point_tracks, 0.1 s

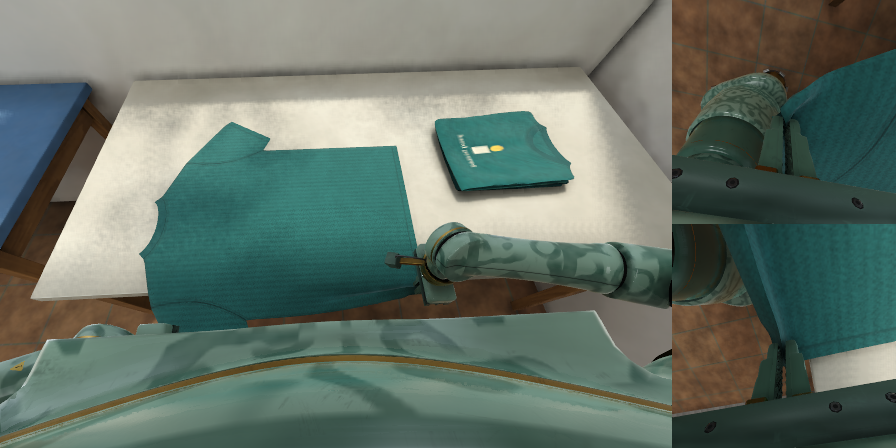R 188 142 598, 0 47 88, -6 -88 47, 6. L -308 272 530, 1 46 89, -5 -89 46, 5. Base. Camera 1425, 0 -47 -89
0: (436.3, 268.8, 0.493)
1: (419.7, 291.7, 0.592)
2: (417.4, 280.3, 0.605)
10: (141.1, 359.4, 0.423)
11: (182.0, 352.4, 0.536)
12: (179.3, 366.5, 0.524)
base: (0.000, 0.000, 0.000)

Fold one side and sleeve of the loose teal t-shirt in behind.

0: (436.7, 268.5, 0.491)
1: (420.0, 291.7, 0.591)
2: (417.5, 279.8, 0.603)
10: (139.3, 357.6, 0.419)
11: (180.8, 351.7, 0.531)
12: (177.7, 366.8, 0.519)
